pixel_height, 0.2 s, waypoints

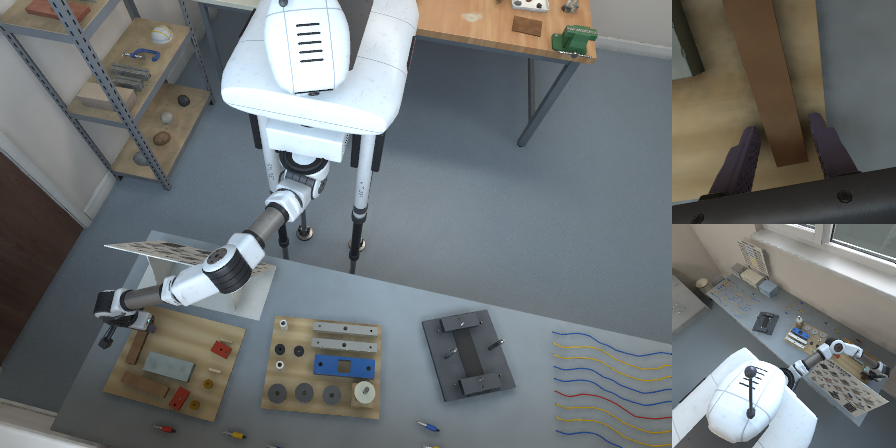R -554 1258 327, 0 100 0, -98 0 19, 46. Base. Camera 1284, 3 87 49, 100 -3 0

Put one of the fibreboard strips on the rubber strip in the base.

R143326025499500500460 B500500500
